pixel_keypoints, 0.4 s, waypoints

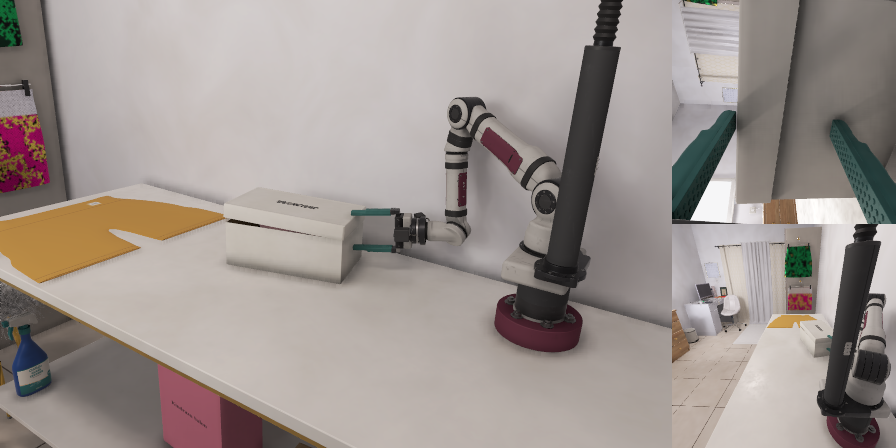R 53 16 1373, -97 -1 22, 6 95 30, 80. Camera 1342, 4 -94 -33

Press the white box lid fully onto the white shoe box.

R568509498520480498522536498
